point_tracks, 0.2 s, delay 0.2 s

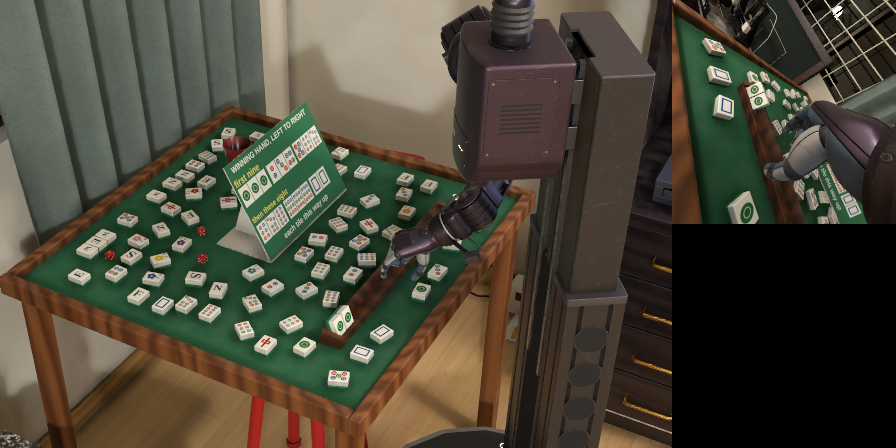R 121 97 2108, -25 69 68, -96 -8 -27, 32, tips 12 9 105, 13 69 105, 6 37 62, -8 34 55, -18 33 50. Base. Camera 1367, 0 -82 -57
0: (417.2, 230.6, 2.027)
1: (411.1, 274.8, 2.115)
2: (385.5, 272.9, 2.101)
3: (0.012, 0.009, 0.105)
4: (0.013, 0.069, 0.105)
5: (0.006, 0.037, 0.062)
6: (-0.008, 0.034, 0.055)
7: (-0.018, 0.033, 0.050)
base: (0.000, 0.000, 0.000)

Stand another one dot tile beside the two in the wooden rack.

0: (428.1, 209.7, 2.091)
1: (431.2, 267.5, 2.141)
2: (405.3, 261.5, 2.150)
3: (0.013, 0.008, 0.105)
4: (0.013, 0.070, 0.105)
5: (0.005, 0.037, 0.061)
